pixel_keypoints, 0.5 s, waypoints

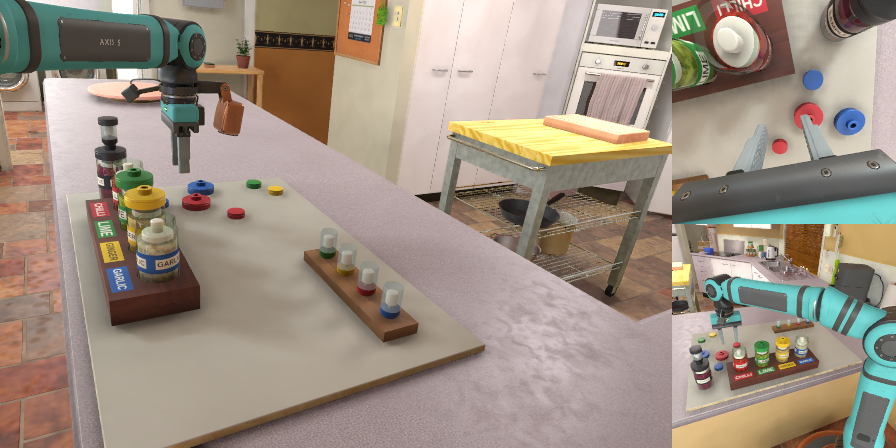R -308 -121 980, -9 92 39, -48 -38 79, 44. Camera 432, 9 -91 -40

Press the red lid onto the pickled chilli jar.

R358357579364447578356432574
